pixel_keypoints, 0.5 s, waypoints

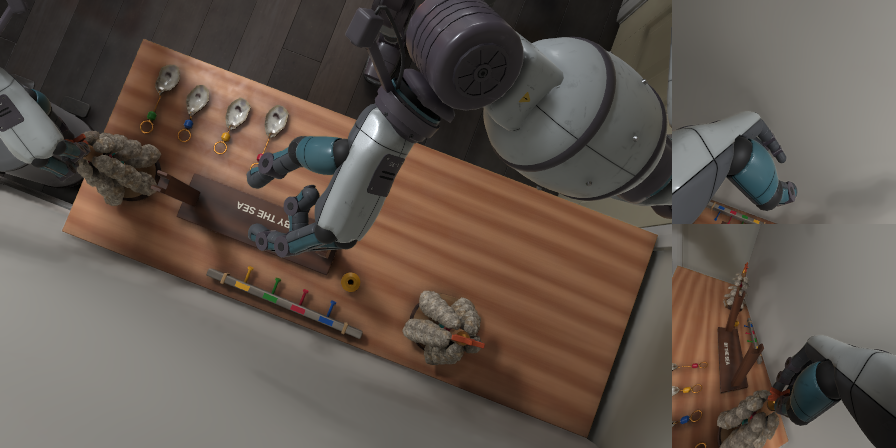R -405 -120 899, 2 10 99, 45 89 -10, 5, tips 21 44 153, 35 69 155, 9 70 154. L -76 -20 621, -80 8 59, -4 -100 9, 20, tips 22 -30 154, 23 -87 155, 9 -54 93. Base. Camera 1166, 0 -8 -100

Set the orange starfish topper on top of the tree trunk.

R186331510228361510239395502t500490500i500512500m500512499 L520450500427446500427496501t500500500i500501500m500500500 B500500500
